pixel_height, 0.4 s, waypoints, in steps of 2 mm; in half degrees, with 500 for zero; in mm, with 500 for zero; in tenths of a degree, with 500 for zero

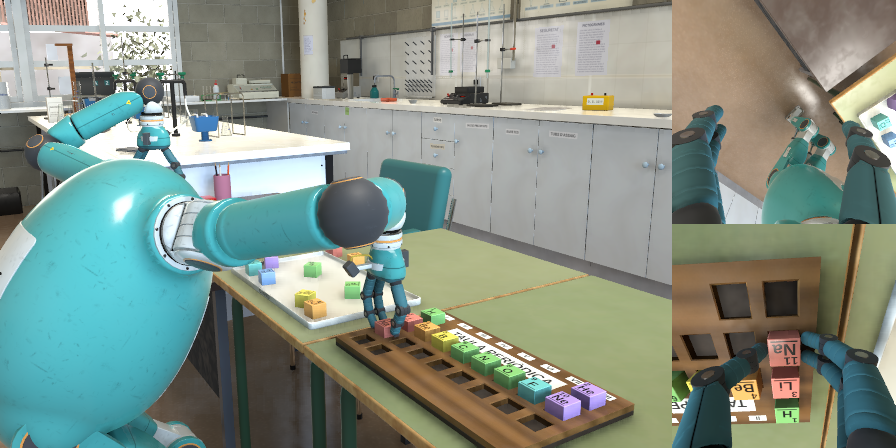R 83 452 1114, 1 100 0, -49 0 87, 36, tips 0 -26 146, 12 27 147, -12 26 147. L -481 273 1693, -1 100 0, 97 1 -25, 126, tips 0 75 145, 12 -74 147, -12 -74 147. Base. Camera 1251, -1 23 97, 100 2 0

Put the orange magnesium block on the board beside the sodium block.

R386319402500500500504t500498500i500501500m500501500 L156181489
